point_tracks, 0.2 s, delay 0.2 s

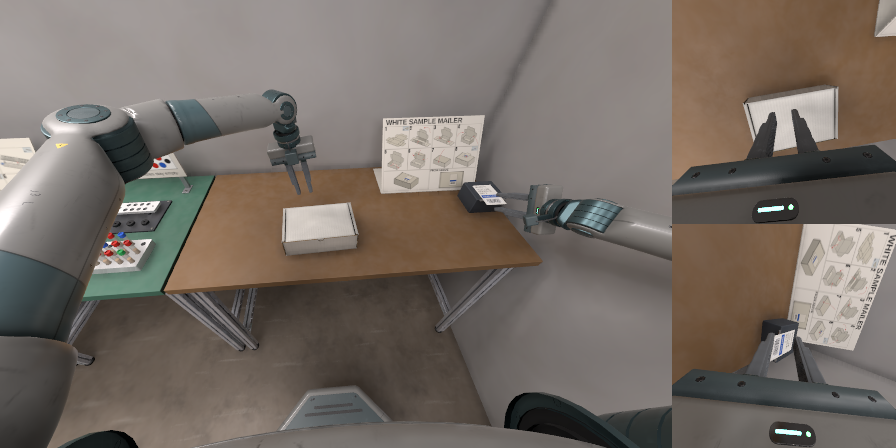R 543 -71 736, -6 -23 97, -5 -97 -23, 36. L -105 -116 742, 14 65 74, 98 -19 -2, 28. Base. Head -4 47. Camera 643, 0 -67 -74
0: (534.2, 207.2, 0.619)
1: (499.3, 209.7, 0.742)
2: (501.4, 192.7, 0.729)
10: (293.2, 156.1, 0.652)
11: (310.4, 186.4, 0.741)
12: (296.1, 189.2, 0.742)
base: (0.000, 0.000, 0.000)
head: (-0.070, 0.828)

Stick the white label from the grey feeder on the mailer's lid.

0: (544.1, 211.7, 0.639)
1: (508.7, 209.3, 0.761)
2: (512.4, 193.0, 0.742)
10: (293.1, 156.1, 0.653)
11: (310.3, 186.4, 0.742)
12: (296.0, 189.2, 0.743)
